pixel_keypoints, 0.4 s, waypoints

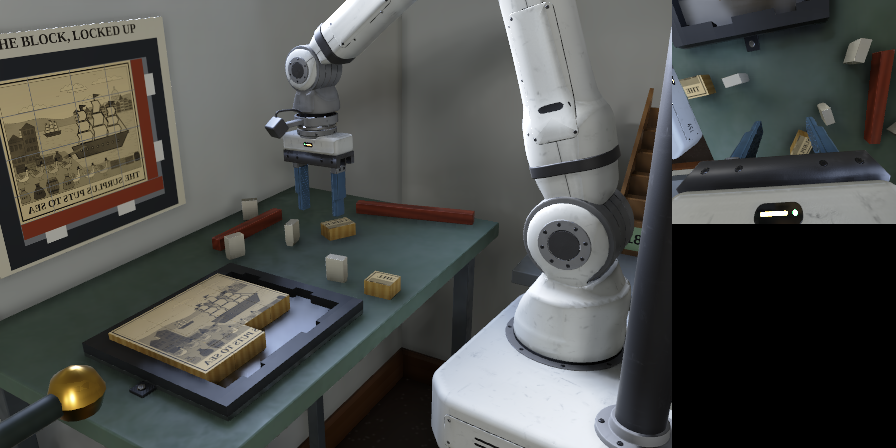R -25 -31 1091, 4 95 32, -79 -16 59, 62. Base. Camera 461, -4 -93 -37

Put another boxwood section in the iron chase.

R496361567511469563489450576 B500500500
